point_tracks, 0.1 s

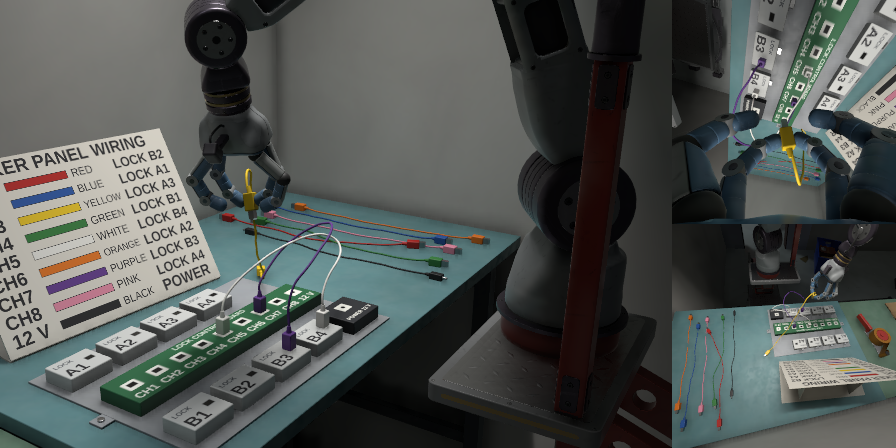R -123 -28 1069, 10 84 54, -98 -2 22, 47, tips 18 -31 131, 18 32 130, -18 17 147, -18 -10 144. Base. Camera 533, 1 -95 -31
0: (232.7, 125.9, 1.005)
1: (270.5, 203.6, 1.062)
2: (225.0, 202.8, 1.077)
3: (0.018, -0.031, 0.131)
4: (0.018, 0.032, 0.130)
5: (-0.018, 0.017, 0.147)
6: (-0.018, -0.010, 0.144)
base: (0.000, 0.000, 0.000)

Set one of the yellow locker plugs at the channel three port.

0: (205.7, 173.2, 0.984)
1: (244.1, 245.7, 1.052)
2: (200.9, 238.0, 1.072)
5: (-0.018, 0.004, 0.142)
6: (-0.018, 0.003, 0.138)
